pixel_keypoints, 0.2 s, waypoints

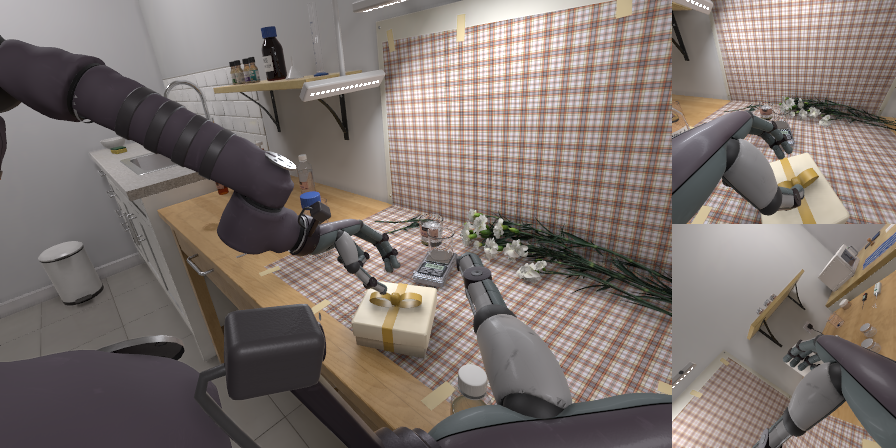R 150 35 209, 48 -44 75, 86 9 -50, 114, tips 15 -24 137, 21 109 141, 4 109 141, -13 110 136, -28 111 118. L 84 88 596, 70 70 13, -38 53 -76, 45, tips 15 -12 140, 24 -72 141, 6 -72 141, -9 -32 70, -22 -32 62. Camera 451, -13 -90 -42

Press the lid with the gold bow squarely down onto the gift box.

R767873502 L480468491523562485537524496t500504500i500496500m500496500r500500500l500500500
